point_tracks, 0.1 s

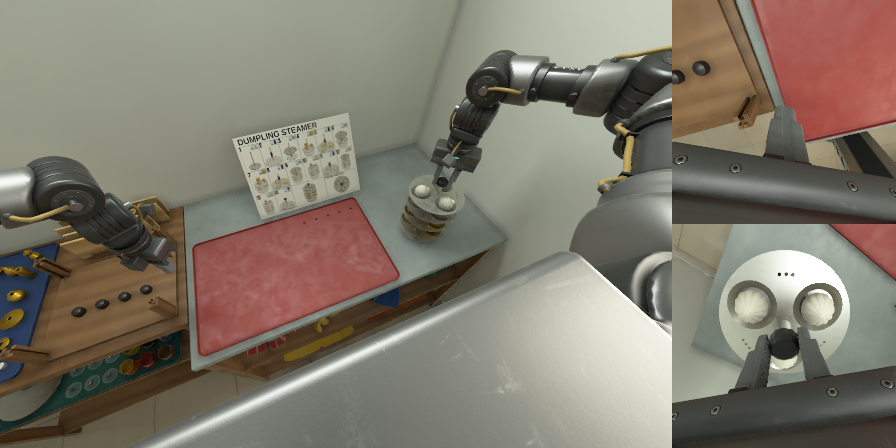R 314 -125 710, 0 58 81, -91 -33 23, 31. L -423 111 607, 0 58 81, 99 12 -8, 0. Base. Head -22 54. Camera 746, 0 -58 -81
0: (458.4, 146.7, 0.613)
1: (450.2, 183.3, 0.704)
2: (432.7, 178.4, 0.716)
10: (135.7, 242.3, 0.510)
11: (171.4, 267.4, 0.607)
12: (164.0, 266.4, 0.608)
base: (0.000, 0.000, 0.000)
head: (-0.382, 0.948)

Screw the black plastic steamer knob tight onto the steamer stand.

0: (458.5, 146.4, 0.612)
1: (452.3, 183.6, 0.702)
2: (431.0, 177.6, 0.717)
10: (135.7, 242.4, 0.510)
11: (171.4, 267.5, 0.606)
12: (163.9, 266.5, 0.608)
head: (-0.383, 0.948)
